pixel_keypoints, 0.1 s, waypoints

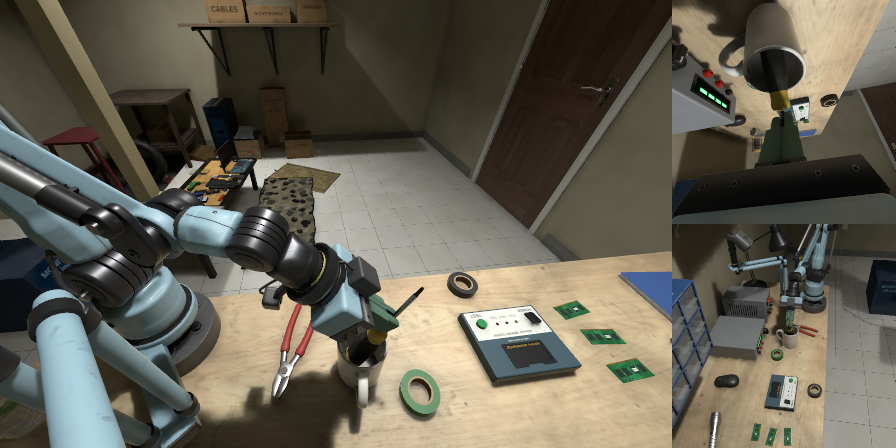R 68 133 338, 66 55 51, -7 -62 78, 5. Camera 477, 0 -77 -63

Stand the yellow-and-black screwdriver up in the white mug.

R488605559544663556541644543
